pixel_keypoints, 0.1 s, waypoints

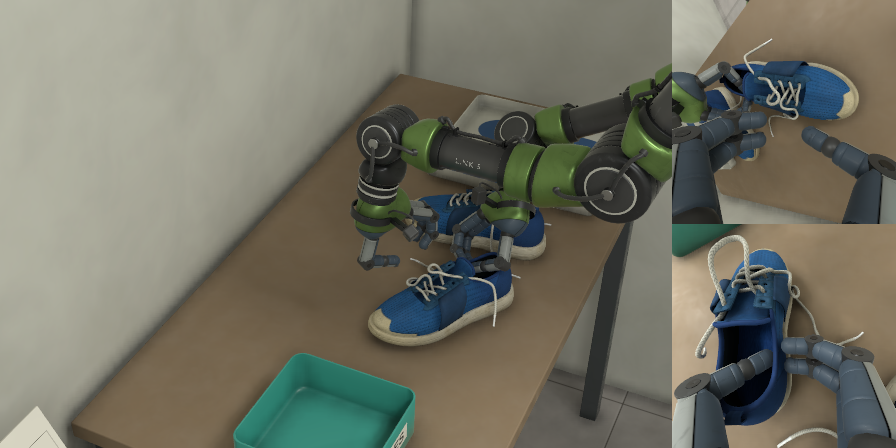R 215 71 1863, -58 80 18, -48 -51 71, 7, tips 0 -17 129, 12 6 131, -12 7 131. L 115 46 1755, 42 58 70, -77 64 -7, 34, tips 0 26 129, 12 -25 131, -12 -25 131. Base. Camera 1213, -1 -81 -59

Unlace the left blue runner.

R669481502630572503624562501t500508495i500495496m500494496 L562472505577557505605521505t500500500i500500500m500500500 B500500500
